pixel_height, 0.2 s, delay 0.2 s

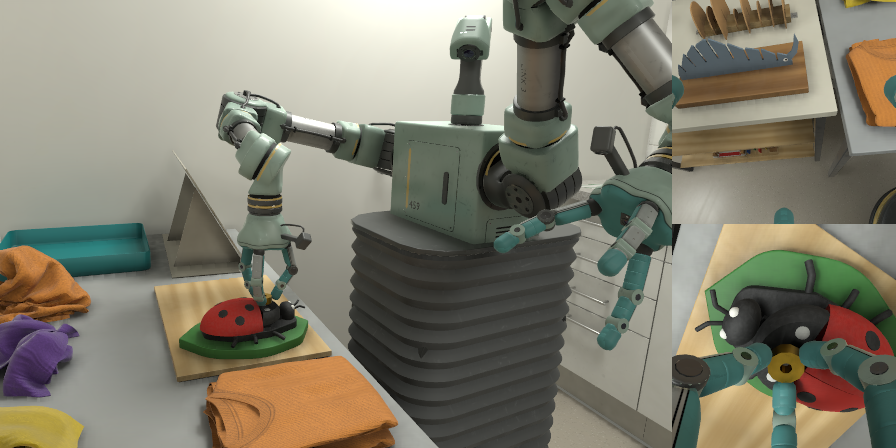R -117 351 898, 0 100 0, -92 0 -39, 24, tips 0 -19 146, 18 11 146, -17 10 146. L 243 175 506, -71 62 -35, -60 -26 75, 142, tips 0 82 147, 71 -41 147, -71 -41 147. Base. Camera 444, 1 24 97, 100 -3 0

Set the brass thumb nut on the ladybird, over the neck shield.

R264285107500500500506t500497500i502501500m498501500 L571280269500500500500 B500500500
